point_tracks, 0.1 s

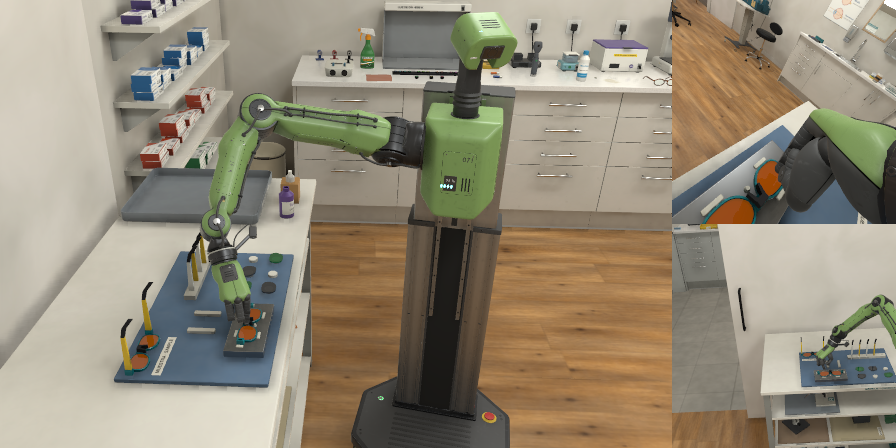R -205 216 1390, 10 88 46, 32 41 -85, 0, tips 21 44 80, 17 48 124, 6 43 74, -10 40 66. Base. Camera 915, 1 -89 -46
0: (235.0, 273.8, 1.335)
1: (243.2, 316.3, 1.398)
2: (244.9, 321.2, 1.381)
3: (0.021, 0.044, 0.080)
4: (0.017, 0.048, 0.124)
5: (0.006, 0.043, 0.074)
6: (-0.010, 0.040, 0.066)
base: (0.000, 0.000, 0.000)

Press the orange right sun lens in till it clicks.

0: (235.1, 273.6, 1.335)
1: (243.3, 316.2, 1.399)
2: (245.0, 321.0, 1.382)
3: (0.021, 0.044, 0.081)
